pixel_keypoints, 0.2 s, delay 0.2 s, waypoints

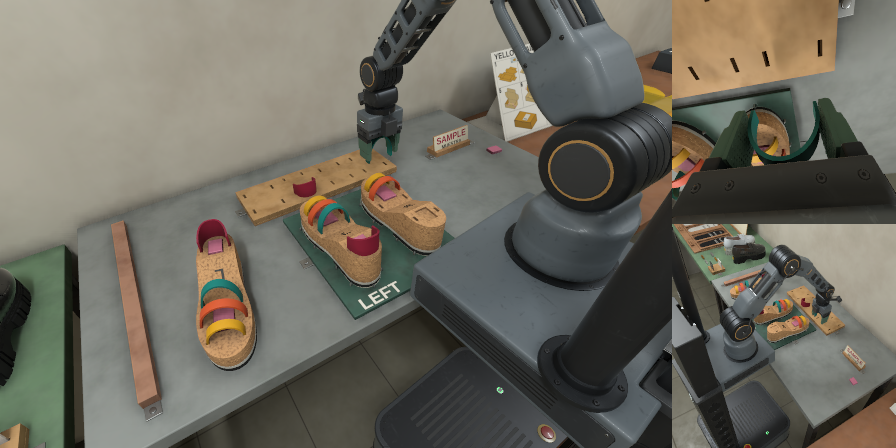R 107 -186 900, 5 75 66, 87 -36 35, 68. Base. Camera 555, -5 -75 -66

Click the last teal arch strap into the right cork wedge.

R553311375537398386565383386 B500500500
